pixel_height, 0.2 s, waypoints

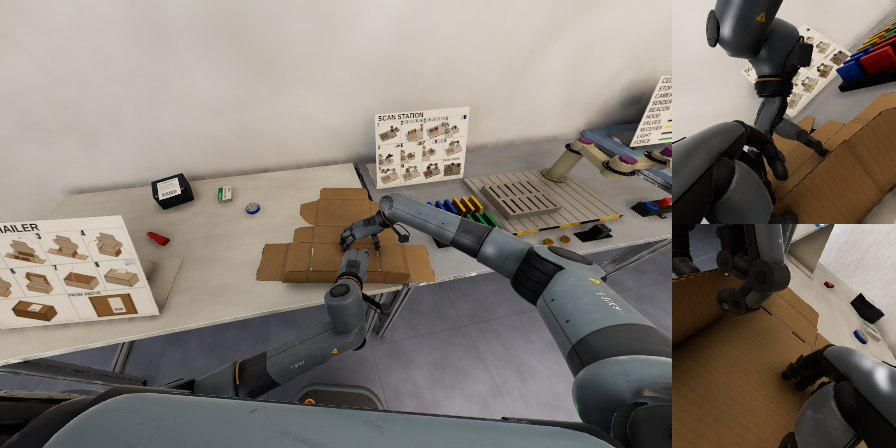R 86 649 449, -2 100 2, -100 -3 3, 96, tips 18 -11 122, 29 106 123, 6 108 124, -18 107 121. L 70 595 334, 9 93 37, -19 38 -91, 17, tips 18 -21 108, 26 -66 108, 6 -44 72, -13 -41 64. Base. Head 4 50. Camera 666, 0 76 65, 100 0 0

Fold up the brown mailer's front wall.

R360248005498499496500t498500499i500500500m500495502r500500500 L358262069510506497483t500492499i500505499m500500498r500501499 B500500500
